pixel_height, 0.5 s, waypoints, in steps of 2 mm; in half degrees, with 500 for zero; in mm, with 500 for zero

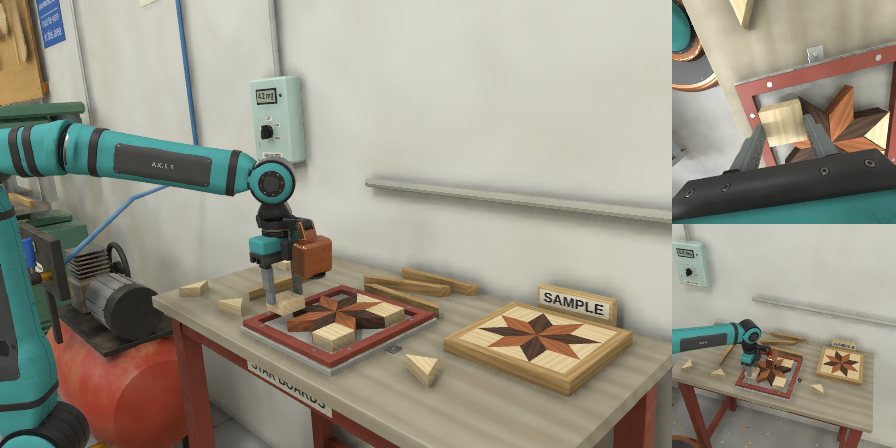R -126 364 1012, 0 100 1, 75 0 66, 53. Camera 1291, -2 22 97, 100 7 0

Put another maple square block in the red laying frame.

R285303453500500500490
